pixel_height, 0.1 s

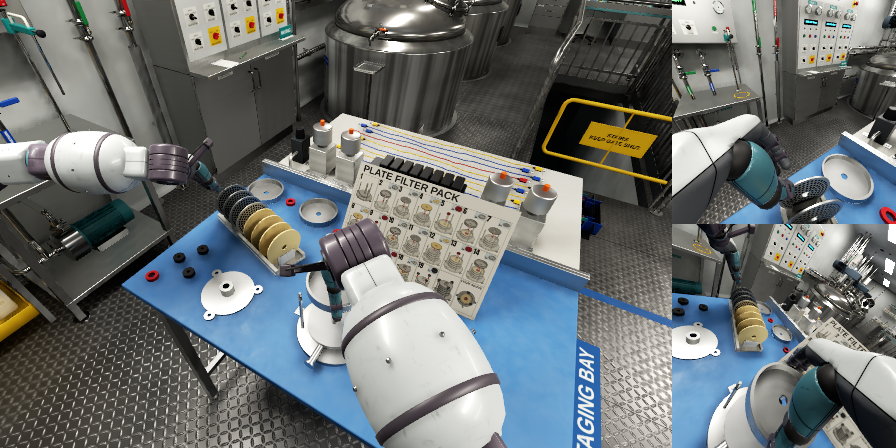R 14 576 434, 1 100 0, -2 0 100, 119, tips 20 -13 152, 31 136 150, 6 134 153. L -359 619 831, 36 87 34, 69 0 -73, 17, tips 21 -40 153, 30 -77 154, 6 -76 154. Base. Camera 773, 2 68 73, 100 -2 0

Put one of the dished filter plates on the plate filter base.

R334283194500500500493t501527504i499483504m500488501 L212183155500500500501t500500500i500500500m500500500 B500500500
